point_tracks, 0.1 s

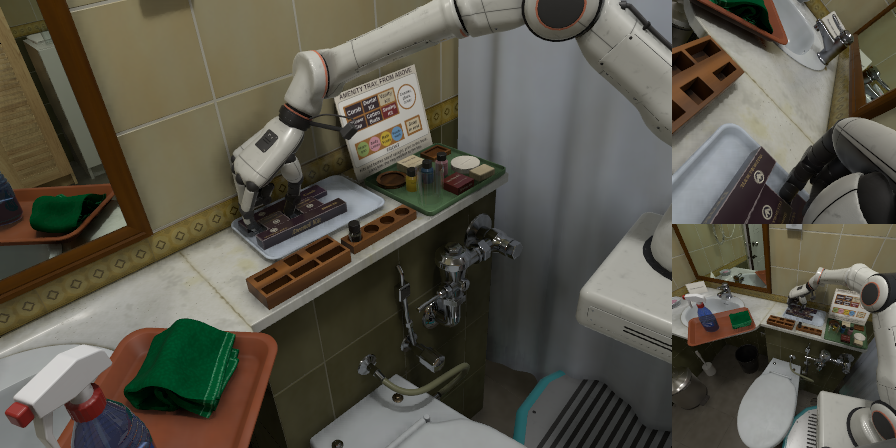R -129 -16 1054, -1 73 69, -80 41 -45, 36, tips 22 27 176, 22 106 178, 9 62 105, -14 57 94, -30 55 84. Base. Camera 577, -12 -83 -55
0: (266.1, 167.2, 0.971)
1: (282.5, 209.4, 1.066)
2: (258.9, 220.6, 1.041)
3: (0.022, 0.027, 0.176)
4: (0.022, 0.106, 0.178)
5: (0.009, 0.062, 0.105)
6: (-0.014, 0.057, 0.094)
7: (-0.030, 0.055, 0.084)
base: (0.000, 0.000, 0.000)

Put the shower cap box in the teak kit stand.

0: (266.1, 167.1, 0.971)
1: (281.3, 210.0, 1.065)
2: (260.2, 220.0, 1.042)
3: (0.022, 0.032, 0.176)
4: (0.022, 0.102, 0.178)
6: (-0.014, 0.058, 0.093)
